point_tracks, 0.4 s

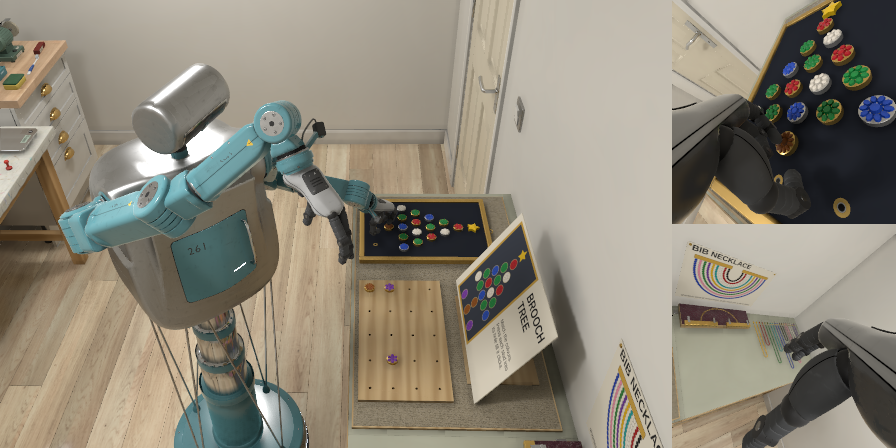R -17 23 1145, 2 75 66, 61 51 -61, 96, tips 15 -12 123, 21 106 124, 4 106 125. L 150 16 2042, 3 76 65, -70 48 -53, 23, tips 17 -20 107, 17 -73 107, 6 -44 74. Base. Camera 1386, -3 -76 -65
0: (323.3, 182.0, 1.067)
1: (306.7, 219.2, 1.180)
2: (345.9, 253.2, 1.110)
3: (0.015, -0.012, 0.123)
4: (0.021, 0.106, 0.124)
5: (0.004, 0.106, 0.125)
10: (383.0, 198.5, 1.964)
11: (377.7, 231.4, 2.031)
12: (386.7, 224.7, 2.054)
13: (0.017, -0.020, 0.107)
14: (0.017, -0.073, 0.107)
15: (0.006, -0.044, 0.074)
base: (0.000, 0.000, 0.000)

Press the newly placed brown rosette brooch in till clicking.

0: (323.5, 181.9, 1.067)
1: (306.8, 219.1, 1.181)
2: (346.0, 253.1, 1.110)
10: (382.9, 203.0, 1.975)
11: (377.6, 235.5, 2.042)
12: (386.6, 228.8, 2.065)
13: (0.016, -0.020, 0.107)
14: (0.016, -0.073, 0.107)
